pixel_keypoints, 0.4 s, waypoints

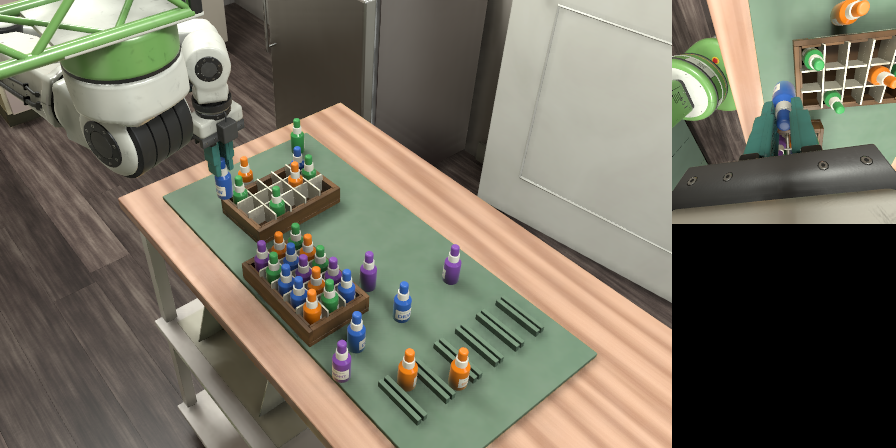R -218 -111 1319, 0 74 67, 70 -48 53, 18. Base. Camera 992, 0 -74 -67

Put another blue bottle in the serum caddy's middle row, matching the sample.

R391307499393389506404388491 B500500500
